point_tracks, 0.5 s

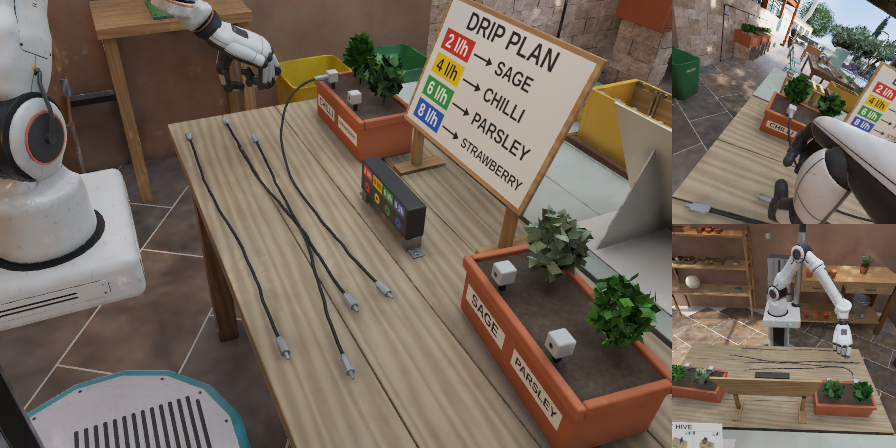R -204 -320 1365, -3 69 72, 97 -14 17, 12, tips 24 43 154, 25 90 157, 9 61 105, -14 57 93, -30 56 85. Base. Camera 683, 0 -81 -59
0: (246.0, 44.6, 1.278)
1: (243.6, 91.0, 1.362)
2: (256.9, 89.6, 1.368)
3: (0.024, 0.043, 0.154)
4: (0.025, 0.090, 0.157)
5: (0.009, 0.061, 0.105)
6: (-0.014, 0.057, 0.093)
7: (-0.030, 0.056, 0.085)
base: (0.000, 0.000, 0.000)

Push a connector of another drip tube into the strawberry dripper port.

0: (226.4, 66.7, 1.362)
1: (223.4, 109.7, 1.442)
2: (235.6, 107.4, 1.453)
5: (0.009, 0.062, 0.106)
